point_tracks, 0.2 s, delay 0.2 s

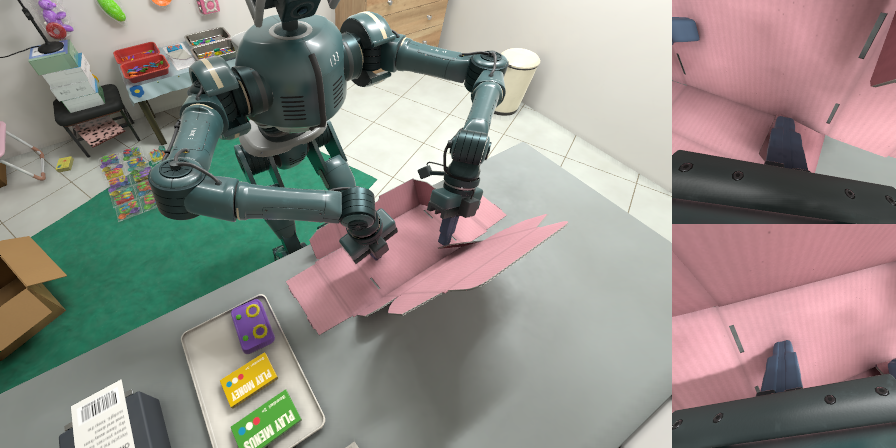R 91 68 760, 26 46 85, 79 -60 8, 0. L 245 33 749, -8 87 48, 85 -20 49, 0. Base. Camera 661, -2 -61 -79
0: (365.5, 229.8, 0.657)
1: (371.5, 255.5, 0.759)
2: (378.4, 250.2, 0.760)
10: (457.5, 188.6, 0.691)
11: (446.9, 236.8, 0.754)
12: (440.8, 238.8, 0.744)
base: (0.000, 0.000, 0.000)

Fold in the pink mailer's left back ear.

0: (365.6, 232.5, 0.664)
1: (371.3, 257.5, 0.766)
2: (378.2, 252.2, 0.768)
10: (439.6, 185.6, 0.703)
11: (428.1, 223.2, 0.793)
12: (422.0, 226.3, 0.785)
